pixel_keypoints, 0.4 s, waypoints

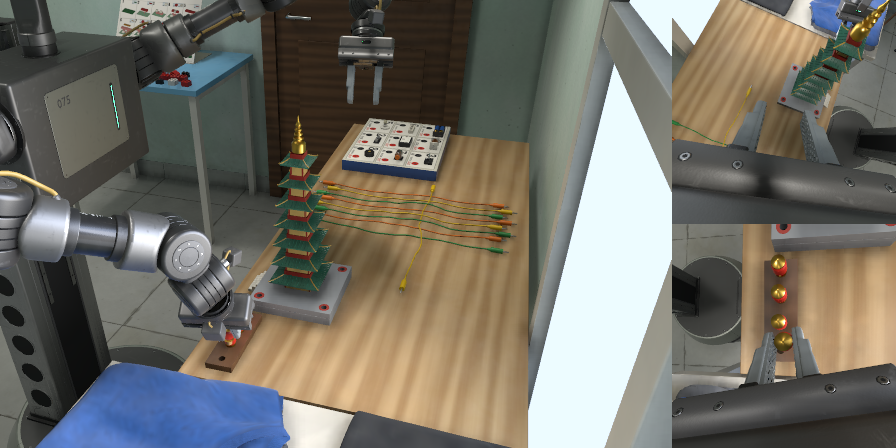R -190 187 1042, 2 49 87, 100 4 -5, 20. L 55 -257 1201, -7 99 -14, -99 -6 9, 41. Base. Camera 762, 1 -86 -51

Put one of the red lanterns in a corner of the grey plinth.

R454574570454614562465614564 L531227501512310500542312501
